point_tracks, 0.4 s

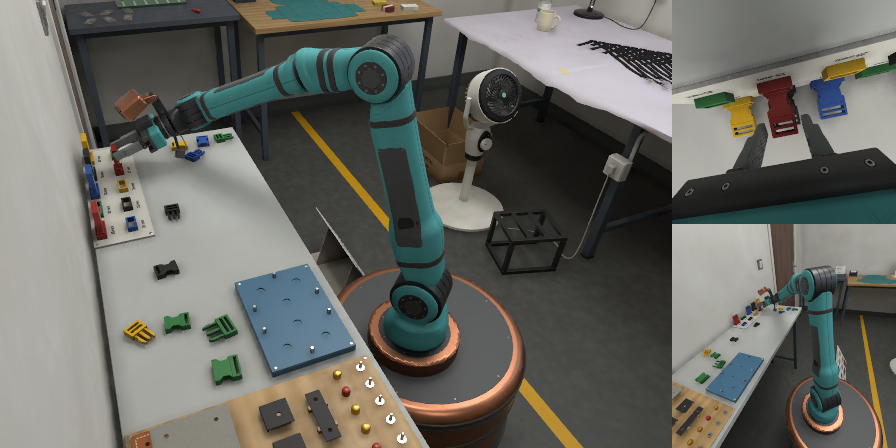R -566 -191 1395, -87 48 -12, 41 56 -72, 47. Base. Camera 1632, 4 -80 -60
0: (158.8, 127.9, 1.408)
1: (115.3, 143.2, 1.419)
2: (118.3, 155.3, 1.370)
base: (0.000, 0.000, 0.000)

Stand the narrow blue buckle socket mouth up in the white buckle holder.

0: (164.1, 107.4, 1.410)
1: (125.3, 132.4, 1.422)
2: (133.2, 143.3, 1.378)
